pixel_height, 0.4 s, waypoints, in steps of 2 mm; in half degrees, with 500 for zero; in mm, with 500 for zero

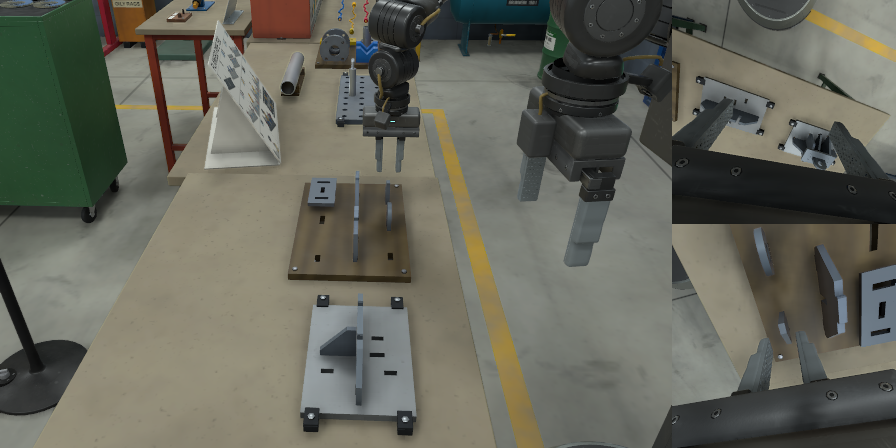R 108 540 1068, 0 100 0, -100 0 6, 28. L 217 310 491, 0 100 0, 10 0 -100, 110. Camera 1482, 0 54 84, 100 0 0

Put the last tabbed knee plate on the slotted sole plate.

R387188442500498500500 L550218586500500500500
